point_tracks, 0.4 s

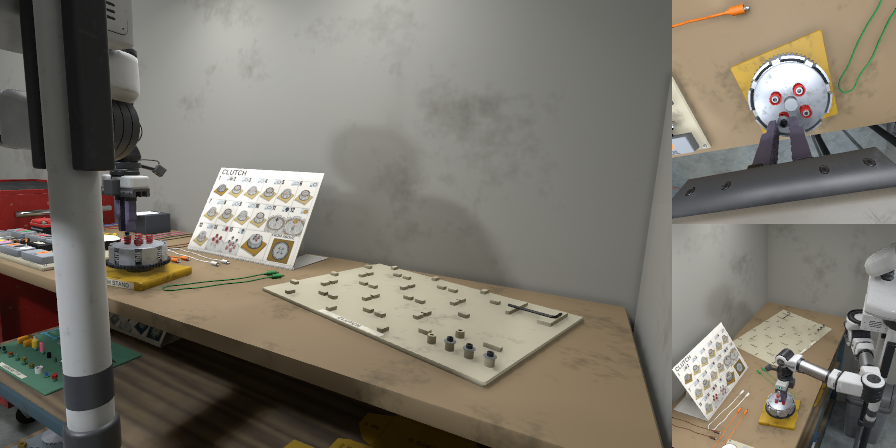R -498 6 1008, -3 99 14, 88 9 -47, 16. Base. Camera 299, 4 -99 -14
0: (124.1, 174.7, 0.992)
1: (121.2, 224.7, 1.017)
2: (131.0, 226.1, 1.000)
base: (0.000, 0.000, 0.000)

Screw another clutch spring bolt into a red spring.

0: (147.9, 166.2, 0.990)
1: (143.4, 216.6, 1.012)
2: (155.8, 217.6, 1.002)
